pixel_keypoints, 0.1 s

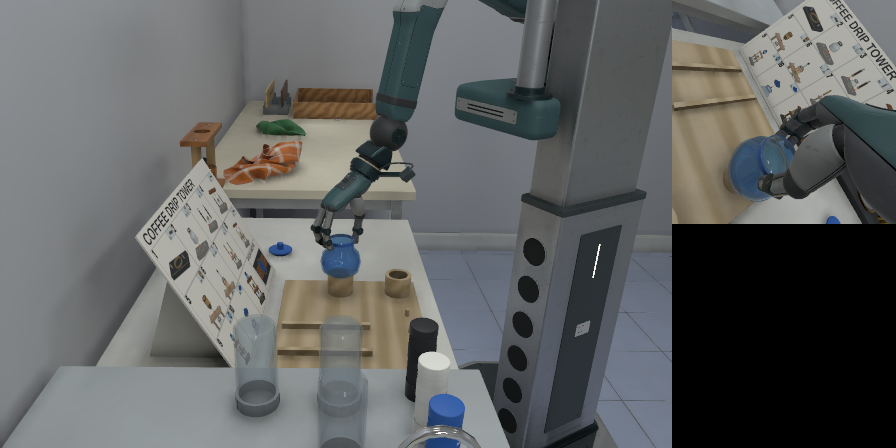R 10 33 1186, -2 93 37, -88 17 -45, 46, tips 15 15 124, 24 76 125, 6 77 125. Base. Camera 600, 2 -93 -37

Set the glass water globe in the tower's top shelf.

R505431496515513494493519499t501522496i499489498m500488497 B500500500
